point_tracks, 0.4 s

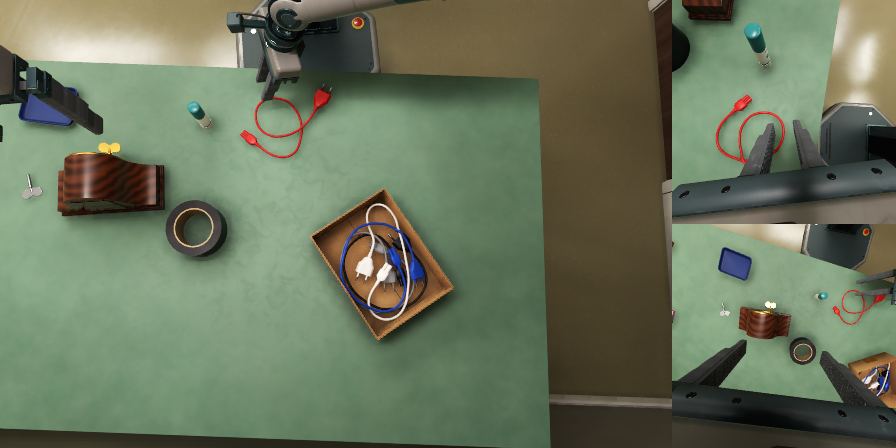R -400 -132 576, 0 14 99, 100 -8 1, 128. L -152 -295 901, -33 23 92, -28 -95 13, 32. Camera 906, 0 -14 -99
0: (-33.1, 85.8, 0.457)
1: (-11.9, 130.7, 0.574)
2: (96.9, 122.1, 0.577)
10: (275.2, 51.8, 0.792)
11: (260.8, 74.5, 0.905)
12: (267.1, 96.5, 0.898)

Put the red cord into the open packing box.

0: (-33.0, 85.7, 0.457)
1: (-11.9, 130.8, 0.574)
2: (97.0, 122.2, 0.577)
10: (278.9, 61.9, 0.818)
11: (265.0, 81.7, 0.932)
12: (270.0, 103.4, 0.925)
